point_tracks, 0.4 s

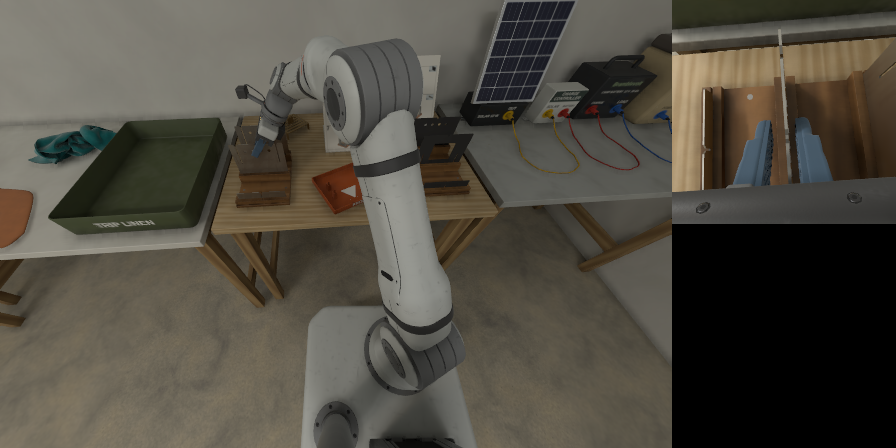R -244 -227 695, -57 51 65, -8 -82 57, 18. Base. Camera 564, 0 -58 -81
0: (270.5, 117.6, 0.617)
1: (254.8, 153.1, 0.684)
2: (256.2, 145.4, 0.706)
base: (0.000, 0.000, 0.000)

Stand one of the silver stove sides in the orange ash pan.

0: (270.0, 119.4, 0.622)
1: (254.8, 152.7, 0.694)
2: (255.6, 148.6, 0.705)
